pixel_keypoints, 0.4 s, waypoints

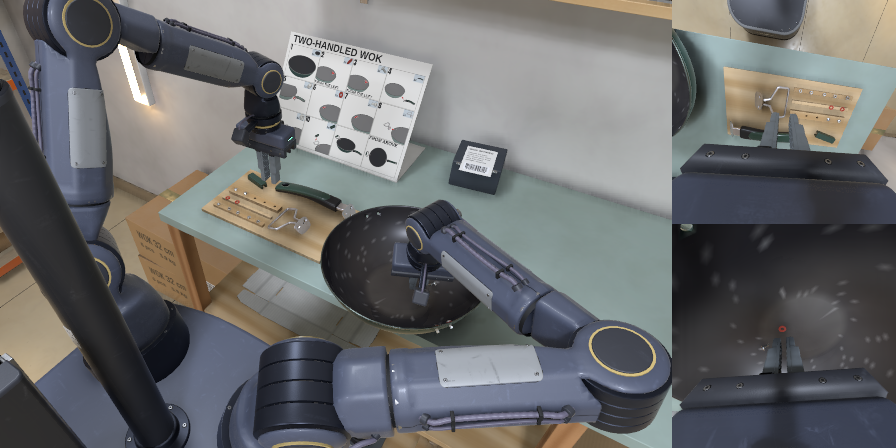R 160 116 924, 3 50 87, -99 -9 9, 7. L -139 -103 996, 0 74 67, -89 -31 34, 14. Base. Camera 746, 0 -74 -67

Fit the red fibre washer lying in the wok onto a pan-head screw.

R588548504590590503570586504 L429352500 B500500500
